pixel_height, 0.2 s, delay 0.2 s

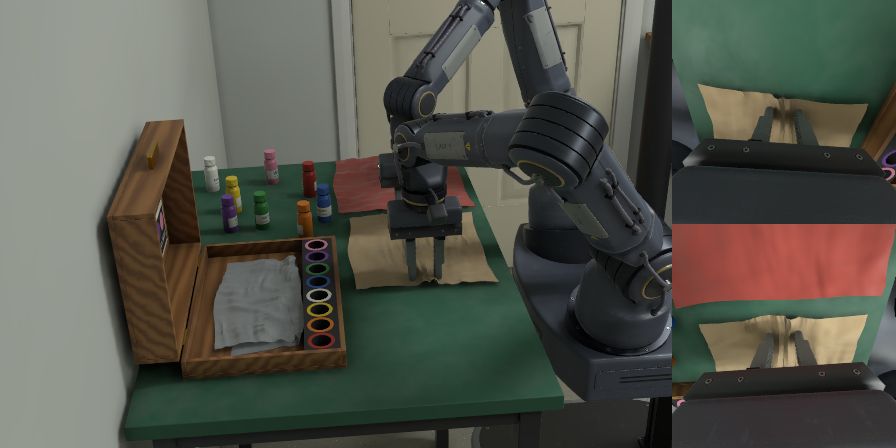R 96 721 1411, 0 100 0, 100 0 5, 30. L 102 721 1221, 0 100 0, -100 0 -5, 30. Base. Camera 734, -3 46 89, 100 6 0

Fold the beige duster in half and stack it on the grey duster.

R411219010500500500494 L424272010500500500494 B500500500
